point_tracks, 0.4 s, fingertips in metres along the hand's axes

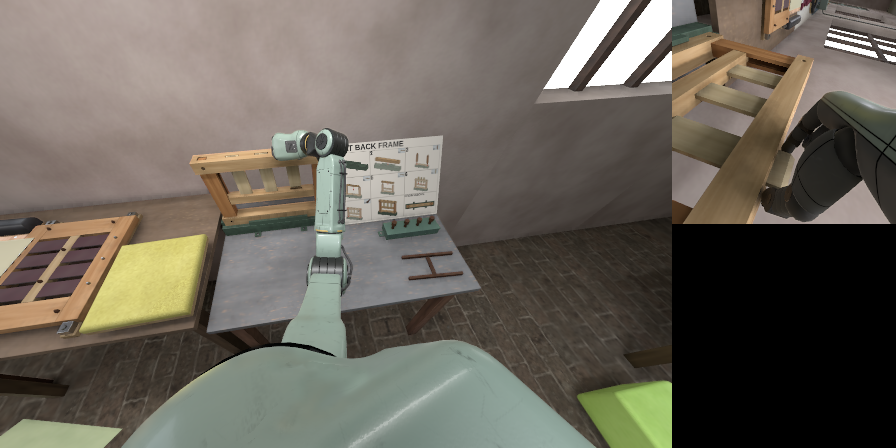R -166 -267 792, -15 -40 90, -99 13 -11, 32, tips 19 21 149, 19 91 150, 8 54 77, -13 51 68. Base. Head -40 50. Camera 833, 0 -64 -77
0: (286.7, 151.3, 0.683)
1: (295.5, 146.9, 0.795)
2: (280.6, 148.2, 0.789)
3 thumb: (0.019, 0.021, 0.149)
4 index: (0.019, 0.091, 0.150)
5 middle: (0.008, 0.054, 0.077)
6 ring: (-0.013, 0.051, 0.068)
base: (0.000, 0.000, 0.000)
head: (-0.698, 0.872)

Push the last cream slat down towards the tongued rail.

0: (286.2, 149.7, 0.680)
1: (295.5, 145.5, 0.791)
2: (279.9, 146.9, 0.785)
3 thumb: (0.020, 0.019, 0.149)
4 index: (0.019, 0.093, 0.150)
5 middle: (0.008, 0.052, 0.088)
6 ring: (-0.013, 0.049, 0.078)
head: (-0.696, 0.872)
